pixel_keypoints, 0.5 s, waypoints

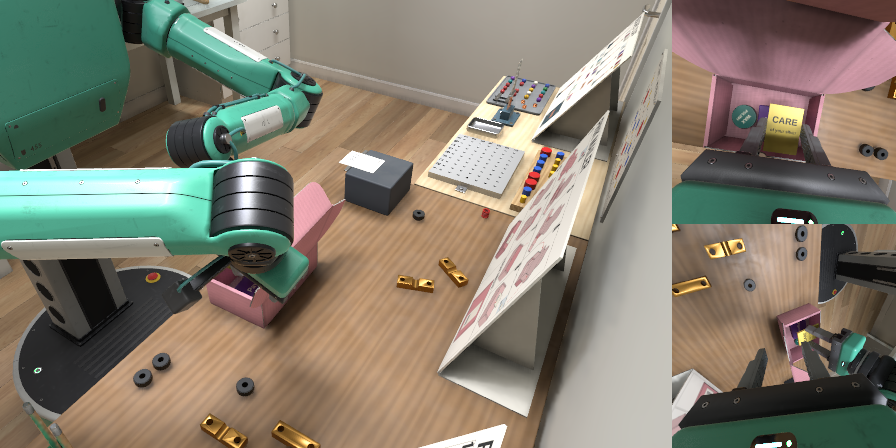R -100 70 611, -13 39 91, -81 -57 13, 51. L -145 56 793, 25 83 49, -48 55 -68, 49. Base. Camera 632, 2 -78 -63

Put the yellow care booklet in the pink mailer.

R420529503444603502401555502 L393491541404601532432557541 B500500500
